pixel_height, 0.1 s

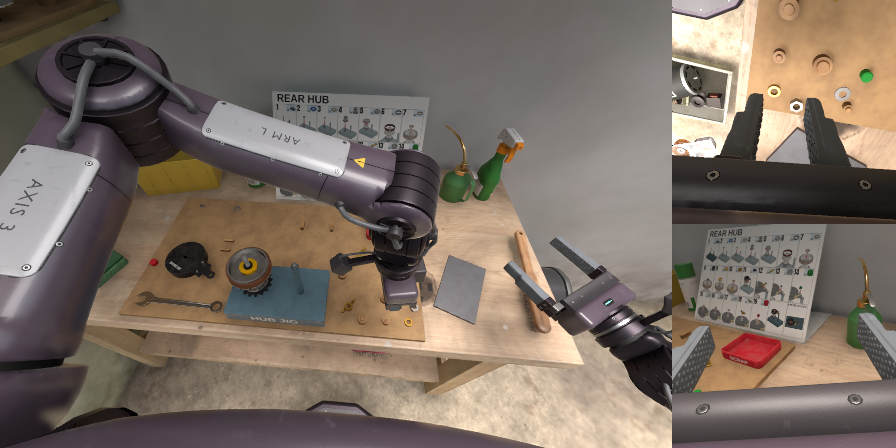R 357 408 258, -44 0 90, 90 0 44, 110. L 106 483 218, 11 99 0, -3 0 100, 31. Base. Camera 623, 0 78 63, 100 0 0

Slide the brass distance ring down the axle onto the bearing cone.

R536255214 L407305106501465497500 B500500500
